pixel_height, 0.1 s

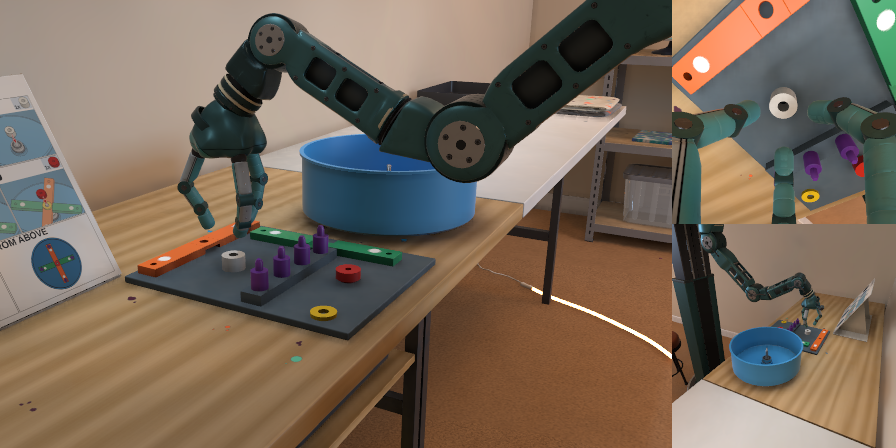R -139 289 901, 0 100 1, 100 0 -7, 47, tips 0 -32 152, 27 16 152, -28 16 153. Base. Camera 370, 0 31 95, 100 -1 0

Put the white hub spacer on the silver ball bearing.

R232235056500500500493t500502500i498499500m503498499 B500500500
